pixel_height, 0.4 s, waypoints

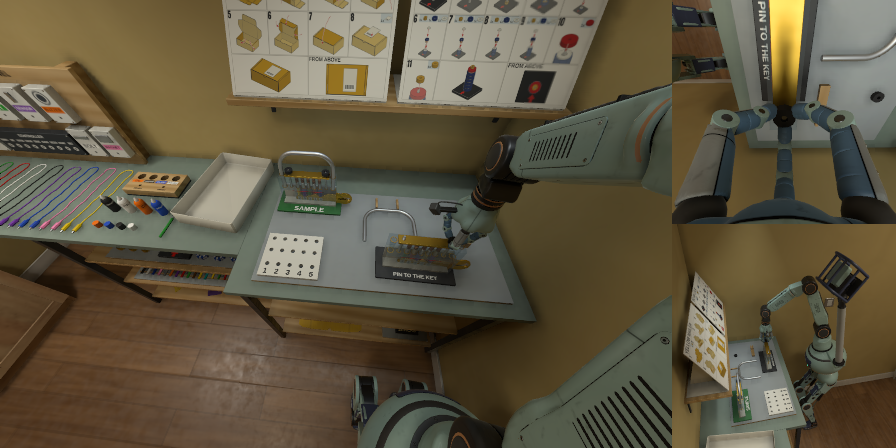R 308 489 315, 1 100 0, 58 0 81, 19, tips 0 -17 146, 15 9 145, -14 9 145. Base. Camera 665, 0 80 60, 100 0 0

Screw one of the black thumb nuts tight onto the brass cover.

R453239177501611501486t500524486i473482479m527480478 B499500500
